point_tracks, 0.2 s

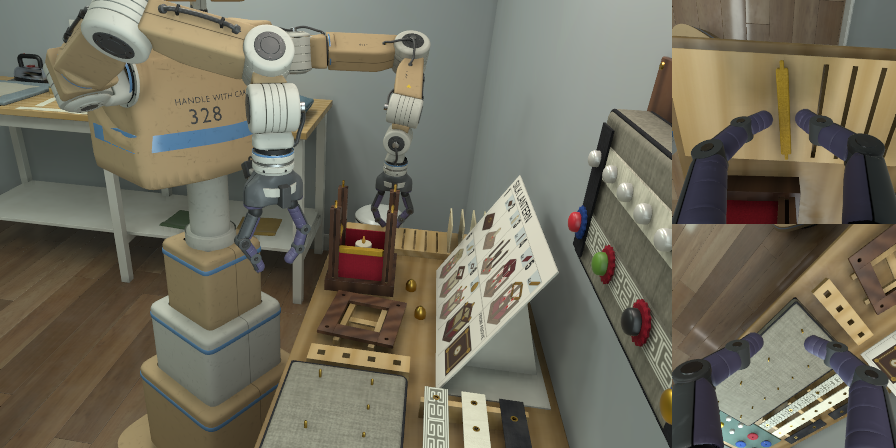R -95 54 839, -4 90 44, 83 -21 51, 36, tips 0 -26 146, 0 26 146. L 143 -4 1430, -3 86 52, 100 7 -5, 19, tips 0 18 146, 0 -18 147. Base. Camera 668, 3 -90 -43
0: (272.6, 185.9, 0.787)
1: (257.3, 262.4, 0.825)
2: (289.4, 253.6, 0.853)
3: (0.000, -0.026, 0.146)
4: (0.000, 0.026, 0.146)
10: (393.2, 180.5, 1.368)
11: (396.7, 221.8, 1.429)
12: (381.8, 220.8, 1.431)
13: (0.000, 0.018, 0.146)
14: (0.000, -0.018, 0.147)
base: (0.000, 0.000, 0.000)

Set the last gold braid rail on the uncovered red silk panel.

0: (272.6, 186.1, 0.787)
1: (257.2, 262.6, 0.825)
2: (289.4, 253.8, 0.853)
3: (0.000, -0.027, 0.146)
10: (392.7, 181.2, 1.369)
11: (396.4, 222.5, 1.430)
12: (381.6, 221.5, 1.432)
